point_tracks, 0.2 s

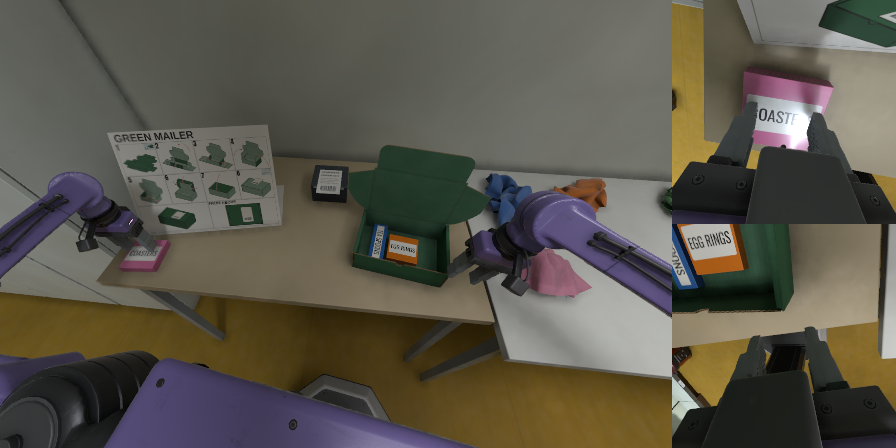R 284 110 539, -23 57 79, 95 30 7, 44. L -551 60 679, 0 62 78, 100 2 -2, 56. Base. Head 13 52. Camera 618, 0 -62 -78
0: (505.3, 246.0, 0.444)
1: (449.5, 268.5, 0.537)
2: (476.0, 276.6, 0.541)
10: (106.7, 217.1, 0.584)
11: (151.8, 244.7, 0.678)
12: (125.0, 244.2, 0.679)
base: (0.000, 0.000, 0.000)
head: (0.233, 0.901)

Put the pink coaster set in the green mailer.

0: (505.5, 246.2, 0.444)
1: (449.5, 268.6, 0.536)
2: (476.1, 276.7, 0.541)
10: (106.2, 221.8, 0.585)
11: (151.5, 248.6, 0.678)
12: (124.6, 248.3, 0.679)
